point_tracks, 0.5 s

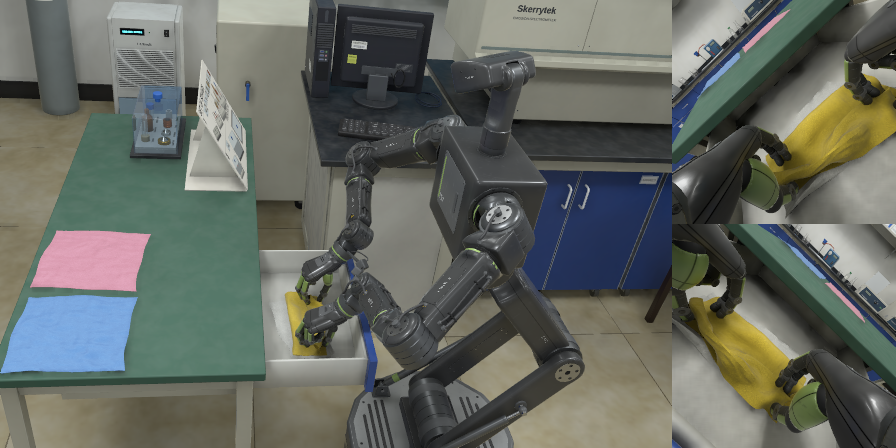R -62 205 1909, -14 84 53, -94 4 -33, 21, tips 15 29 125, 24 65 125, 6 64 125, -10 41 66, -21 39 60. L -50 299 1760, -11 82 56, 99 9 6, 29, tips 15 -25 124, 24 -69 125, 7 -69 125, -10 -40 66, -22 -39 60. Base. Camera 1918, 9 -83 -55
0: (318.2, 262.0, 1.846)
1: (319.5, 296.5, 1.916)
2: (305.5, 297.6, 1.902)
3: (0.015, 0.029, 0.125)
4: (0.024, 0.065, 0.125)
5: (0.006, 0.064, 0.125)
6: (-0.010, 0.041, 0.066)
7: (-0.021, 0.039, 0.060)
10: (320.0, 304.5, 1.693)
11: (325.1, 341.1, 1.761)
12: (305.8, 339.5, 1.758)
13: (0.015, -0.025, 0.124)
14: (0.024, -0.069, 0.125)
15: (0.007, -0.069, 0.125)
16: (-0.010, -0.040, 0.066)
17: (-0.022, -0.039, 0.060)
base: (0.000, 0.000, 0.000)

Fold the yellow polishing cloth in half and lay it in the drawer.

0: (318.2, 262.0, 1.846)
1: (319.5, 296.5, 1.916)
2: (305.5, 297.6, 1.903)
7: (-0.022, 0.039, 0.059)
10: (319.7, 304.9, 1.692)
11: (323.1, 341.3, 1.760)
12: (307.6, 340.2, 1.757)
13: (0.015, -0.030, 0.124)
14: (0.024, -0.065, 0.125)
15: (0.007, -0.063, 0.125)
16: (-0.010, -0.040, 0.065)
